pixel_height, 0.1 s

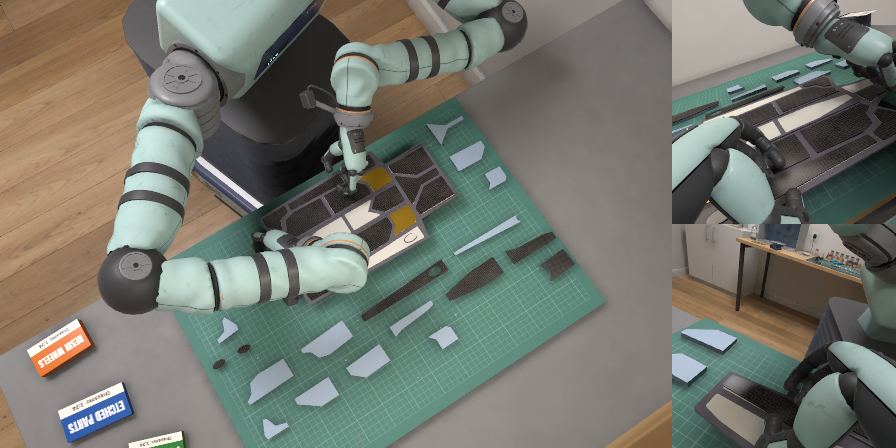R -126 970 200, -41 87 -27, -54 1 84, 16, tips 14 19 90, 14 59 91, 5 36 62. L -7 971 355, -44 86 -27, -50 1 87, 14, tips 14 -21 90, 14 -58 92, 5 -37 62. Base. Camera 1016, 0 96 27, 100 0 0

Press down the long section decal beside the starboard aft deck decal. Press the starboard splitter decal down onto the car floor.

R267271054491500494501t500500500i500500500m500500500 L327171052511500506499t500500500i500500500m500500500 B500500500
